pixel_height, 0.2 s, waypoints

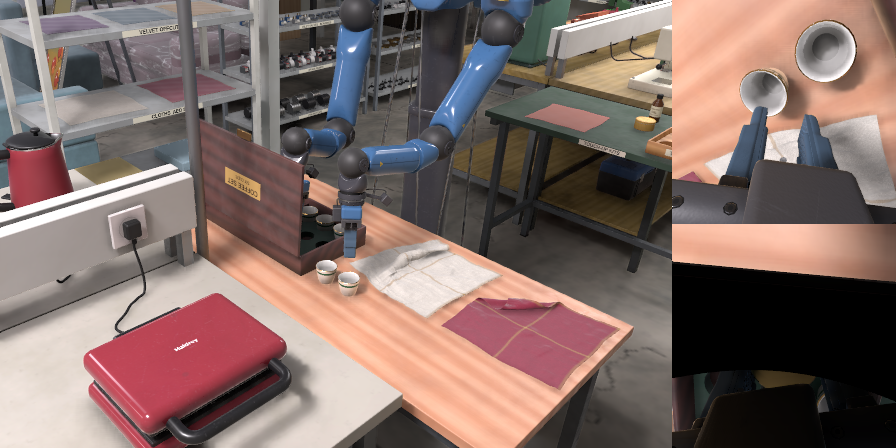R -110 830 1524, -12 97 -21, -87 0 50, 53. L 63 824 1371, 0 98 -21, 0 21 98, 29. Base. Camera 927, 2 48 88, 100 -3 0

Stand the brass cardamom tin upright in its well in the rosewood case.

R284230069500499501491 L349249104500501501500 B501500500
